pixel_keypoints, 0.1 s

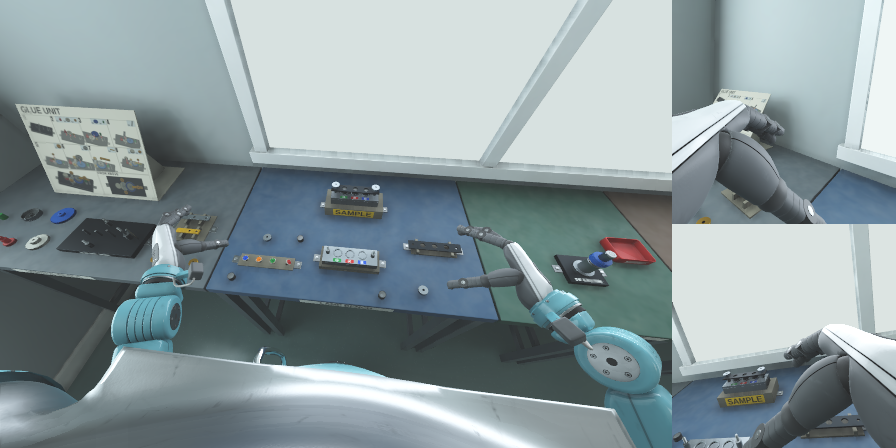R 243 64 443, -75 -5 66, 36 -87 35, 96, tips 15 -12 123, 21 106 124, 4 106 125. L -304 7 518, 28 -32 91, 75 66 0, 96, tips 15 12 123, 21 -106 124, 4 -106 125. Base. Head 6 53. Camera 616, 0 -60 -80

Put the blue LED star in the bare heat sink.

R699566522 L320539519389531515352482515
